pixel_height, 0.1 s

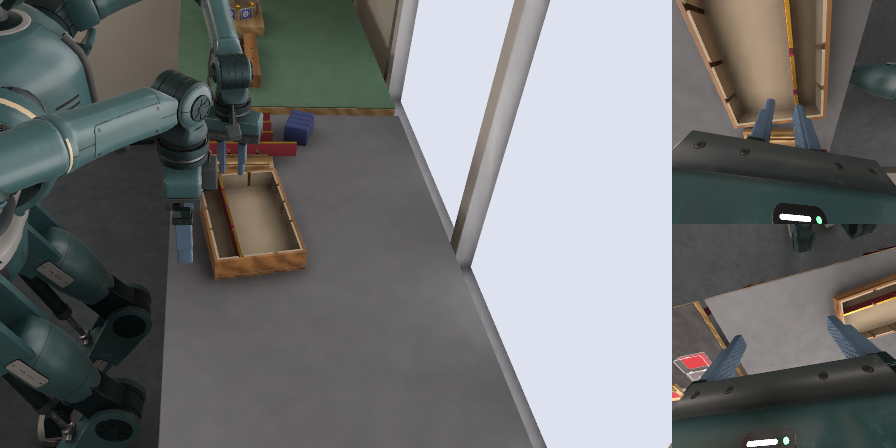R -150 668 792, 0 100 0, -14 0 99, 110. L -125 822 1170, 1 100 0, -100 1 9, 26. Base. Camera 918, 6 63 78, 99 -10 0

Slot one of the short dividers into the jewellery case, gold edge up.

R185226249500500500500 L232147096500535500500 B500500500
